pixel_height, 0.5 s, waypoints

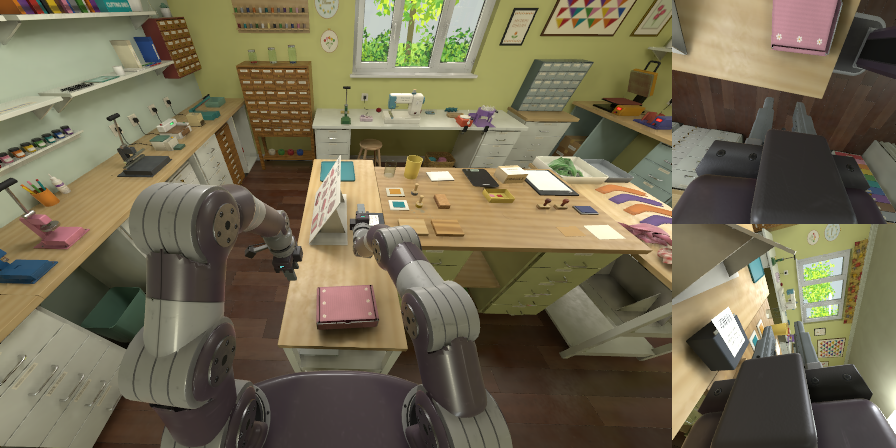R 102 610 710, 3 10 99, 0 -99 10, 30. L -136 598 401, 7 100 6, -3 7 -100, 30. Base. Camera 850, 0 70 72, 100 0 0

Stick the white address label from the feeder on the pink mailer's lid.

R358228128500500500500 L296288141500500500500 B500500500
